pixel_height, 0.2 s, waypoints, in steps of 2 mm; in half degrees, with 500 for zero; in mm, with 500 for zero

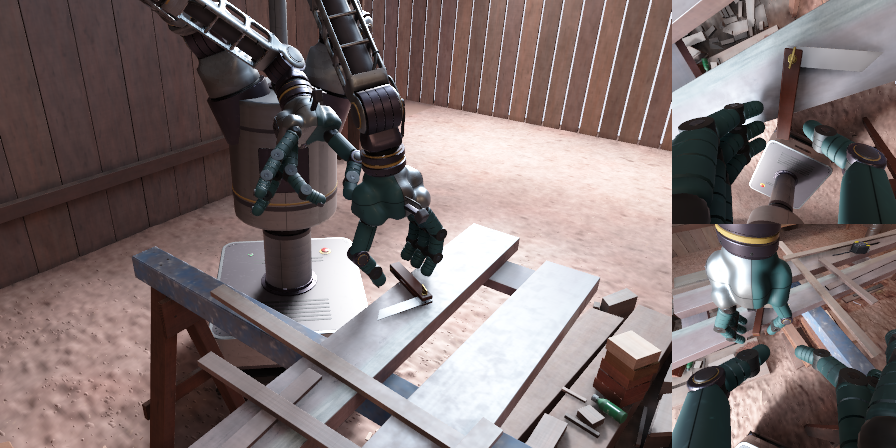R -8 483 1093, 33 63 -71, -91 1 -41, 42, tips 0 -39 231, 37 161 208, 0 31 233, -37 158 212. L 131 612 1004, 17 98 8, -87 18 -46, 66, tips 0 48 232, 37 -47 235, 0 -46 234, -37 -46 234. Camera 1393, 0 45 89, 100 0 0

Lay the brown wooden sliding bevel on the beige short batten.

R331192455500500500508t500498501i500503498m500506502r500505495 L402246411500500500501t500500500i500500500m500499500r500500500
